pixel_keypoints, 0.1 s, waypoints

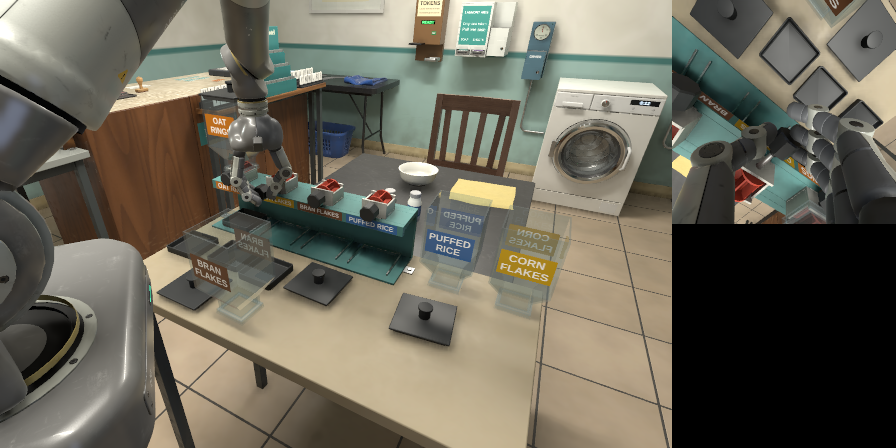R -169 -74 861, 0 88 48, -98 9 -16, 15, tips 0 -21 175, 30 12 176, 0 18 178, -30 20 178. Base. Camera 512, 0 -88 -48

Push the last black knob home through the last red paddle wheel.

R422372507432447506423449508t500510496i500501500m500494498r500489496 B501500500
